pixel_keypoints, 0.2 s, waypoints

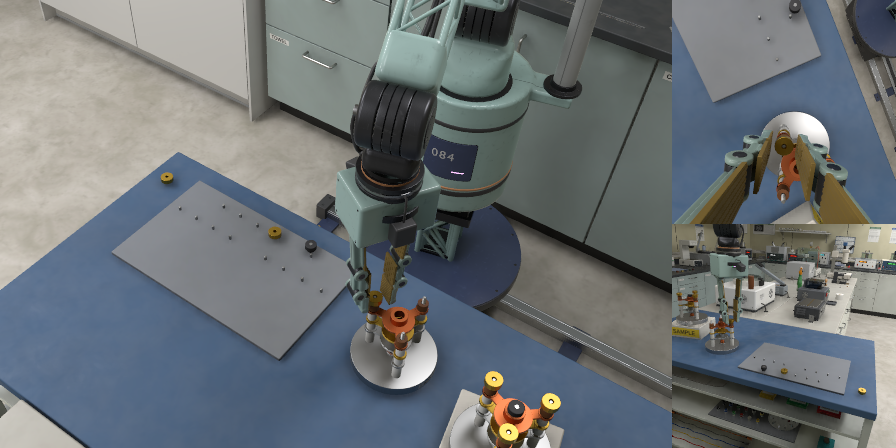R 61 104 1185, -4 68 73, 91 -27 30, 33. Base. Camera 1939, 4 -69 -73

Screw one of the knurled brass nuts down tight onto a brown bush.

R544522500526613496551585504 B500500500
